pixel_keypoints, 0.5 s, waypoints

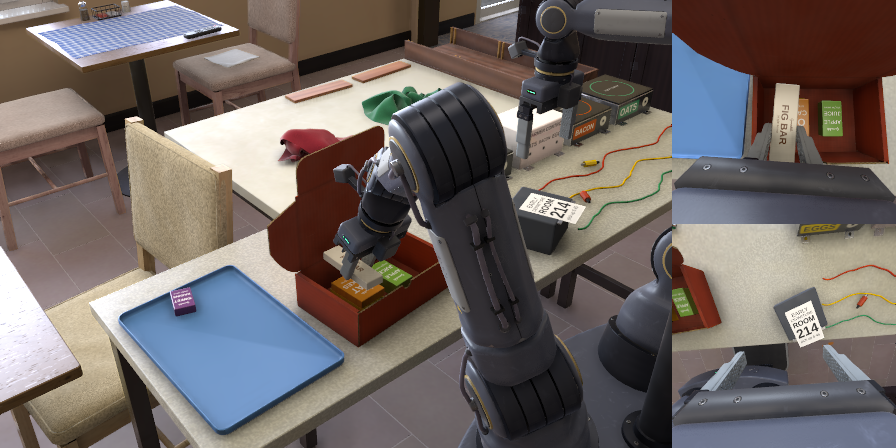R 371 -147 1236, 3 85 53, 79 -35 51, 110. L 35 69 1140, -23 61 76, 78 -35 51, 34. Base. Camera 776, -3 -85 -53

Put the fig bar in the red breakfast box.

R715278500 L583459566570518558551534559 B500500500
